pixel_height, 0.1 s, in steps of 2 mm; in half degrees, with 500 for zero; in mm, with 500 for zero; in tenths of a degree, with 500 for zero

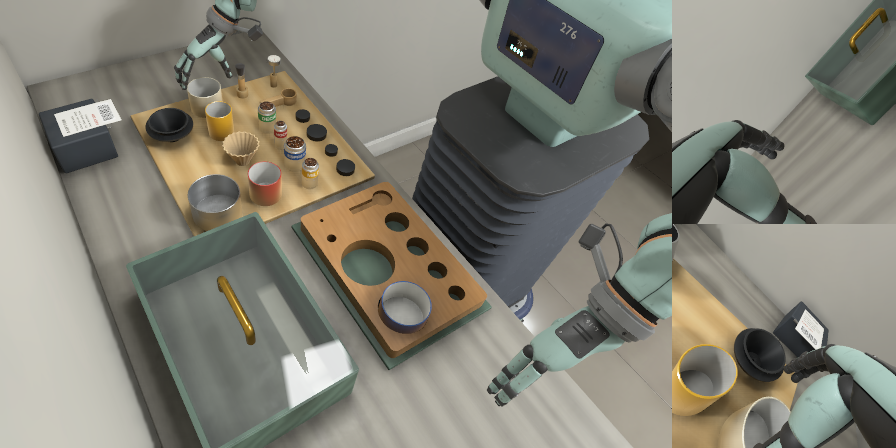R -230 657 886, 1 100 -1, -89 0 -45, 81, tips 13 -11 103, 18 90 104, 4 90 105. L 266 529 207, 0 100 0, 85 0 53, 81, tips 13 10 103, 18 -89 104, 3 -89 105. Base. Camera 1529, 6 79 61, 100 -8 0

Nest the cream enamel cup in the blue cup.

R200075432500500501500t500500500i500500500m500500500 L527369500 B500500500
